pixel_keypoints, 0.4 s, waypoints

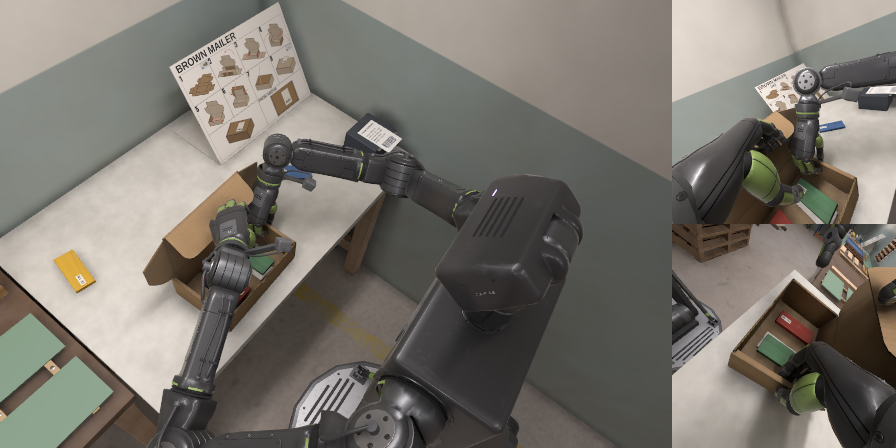R -177 8 1196, 1 46 89, -56 74 -38, 5, tips 14 39 123, 21 59 124, 4 60 124, -13 59 121, -28 60 109. L -189 11 1018, 8 14 99, 33 93 -16, 66, tips 15 -6 124, 21 -87 126, 4 -87 125, -12 -87 122, -28 -90 109. Base. Camera 1883, 13 -54 -83

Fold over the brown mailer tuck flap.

R423468499432500498428508500t504521491i499490496m500497499r501498499l500499500 L381451448412507444399449457t500500500i500500500m500499500r499501500l500499500 B500500500
